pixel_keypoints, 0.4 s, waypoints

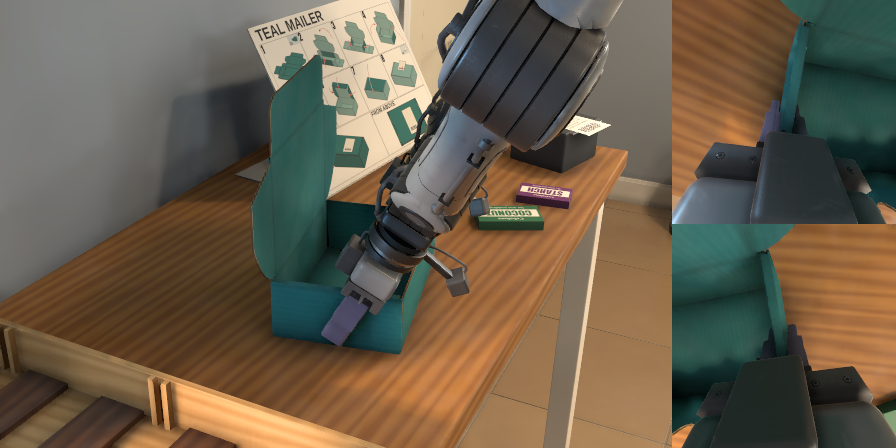R 64 19 1289, -48 73 49, 26 -42 87, 14. L 3 125 1082, -47 73 49, 26 -42 87, 14. Base. Camera 1457, 0 -90 -43

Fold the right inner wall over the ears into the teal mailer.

R587446506541544508545531505 L552549500505644498499663502 B500500500
